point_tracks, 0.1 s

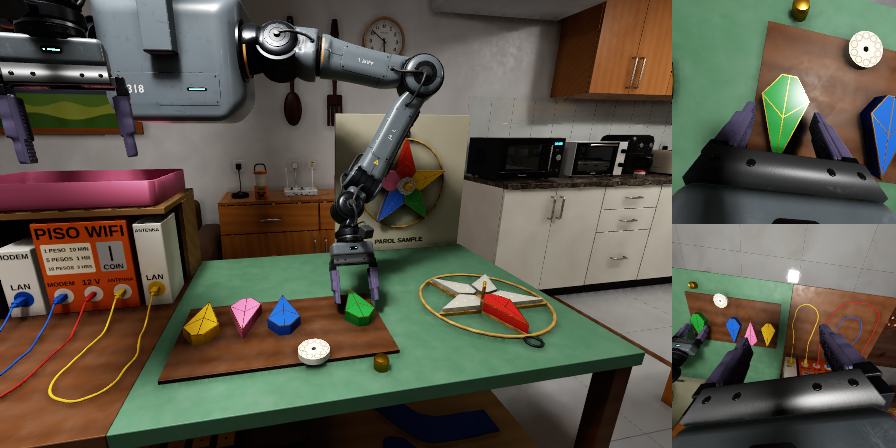R -317 -92 397, 6 97 25, -88 17 -45, 94. L 46 165 723, 9 97 -22, -98 5 -19, 76. Base. Camera 396, 0 -96 -27
0: (53.8, 42.6, 0.367)
1: (133.9, 146.4, 0.423)
2: (20.5, 152.6, 0.372)
10: (349.7, 243.5, 0.749)
11: (334.3, 297.7, 0.714)
12: (375.5, 293.7, 0.732)
base: (0.000, 0.000, 0.000)

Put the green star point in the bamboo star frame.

0: (53.6, 42.8, 0.367)
1: (133.8, 146.6, 0.423)
2: (20.3, 152.8, 0.372)
10: (349.4, 248.9, 0.754)
11: (335.0, 303.0, 0.719)
12: (374.3, 299.0, 0.736)
